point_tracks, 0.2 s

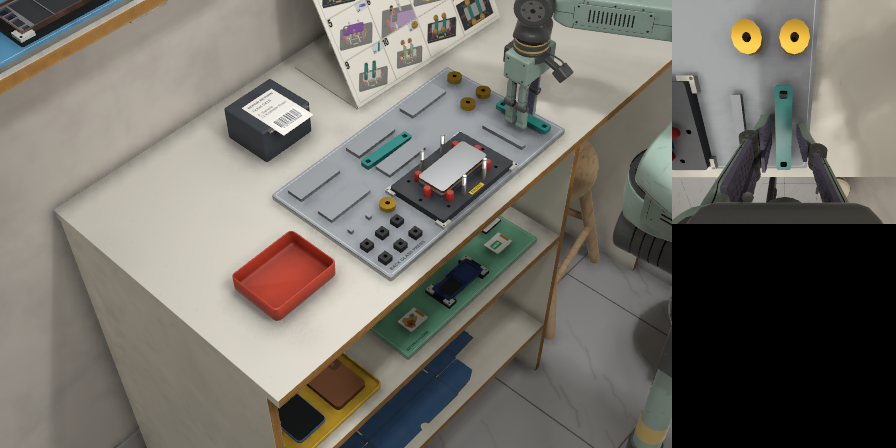R 353 -213 1803, 5 68 73, 70 -54 46, 32. Base. Camera 2080, -5 -68 -73
0: (528.7, 58.3, 1.715)
1: (514.2, 116.5, 1.791)
2: (531.1, 103.0, 1.815)
base: (0.000, 0.000, 0.000)

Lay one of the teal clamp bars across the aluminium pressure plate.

0: (528.7, 58.3, 1.715)
1: (517.3, 114.0, 1.795)
2: (528.0, 105.4, 1.810)
